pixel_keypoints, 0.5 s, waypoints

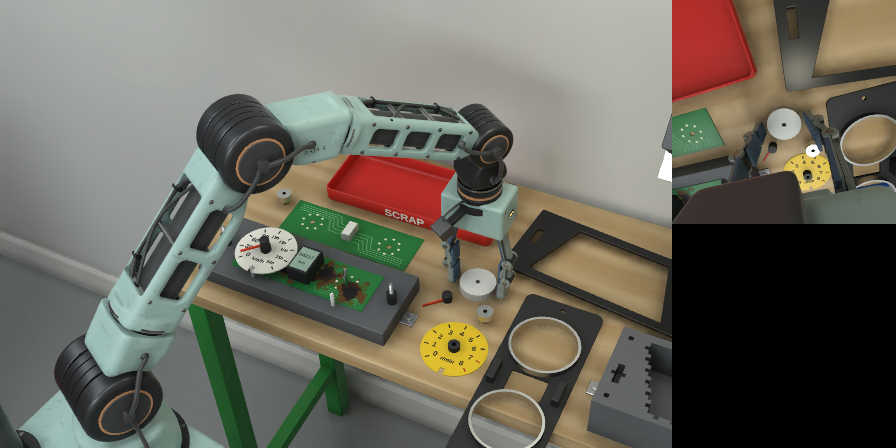R 218 80 1550, 9 71 70, 87 29 -40, 68. Base. Camera 1163, -9 -70 -70

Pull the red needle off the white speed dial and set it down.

R622462485607538482637557489 B500500500
